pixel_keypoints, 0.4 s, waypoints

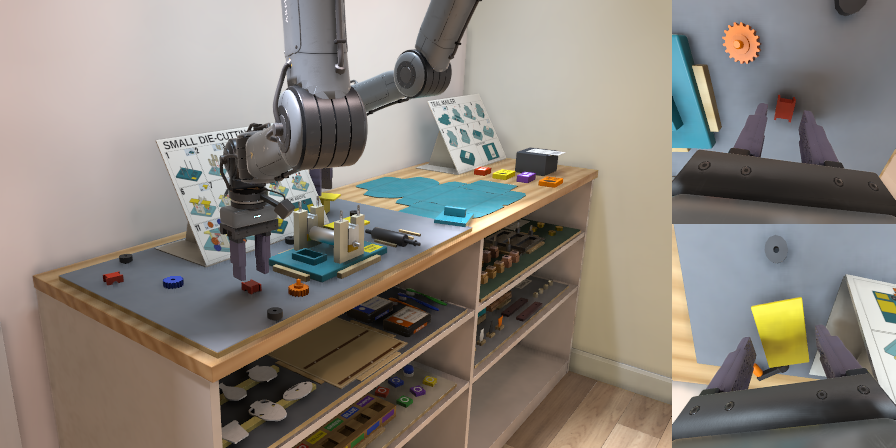R -39 -96 1618, 0 96 29, -32 28 -91, 74. L -157 83 1127, -1 96 30, -74 19 -64, 40. Base. Camera 1307, 0 -96 -30

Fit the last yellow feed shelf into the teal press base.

R485389504488453493481460516 L413472500 B500500500
